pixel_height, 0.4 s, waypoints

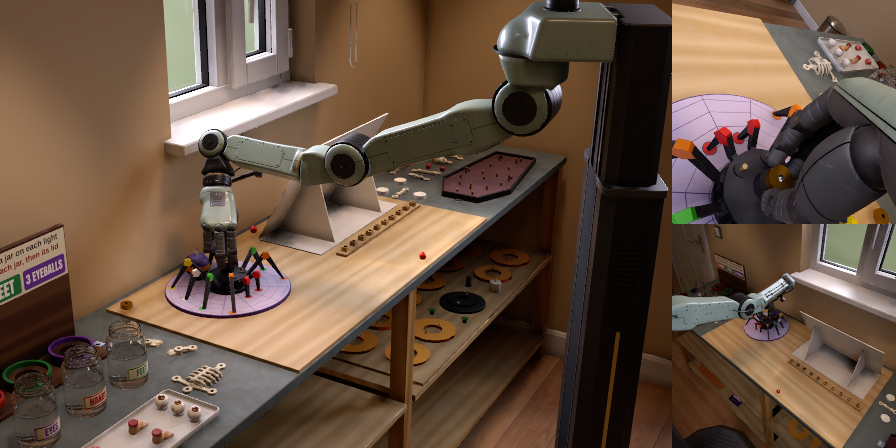R -244 892 2006, 0 100 0, 7 0 -100, 19, tips 19 37 149, 31 75 150, 8 74 150, -13 48 79. Base. Camera 979, 0 37 93, 100 -1 0

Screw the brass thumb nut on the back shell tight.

R226258087501510500484t501508497i499493498m500498498r500500494 B500500500
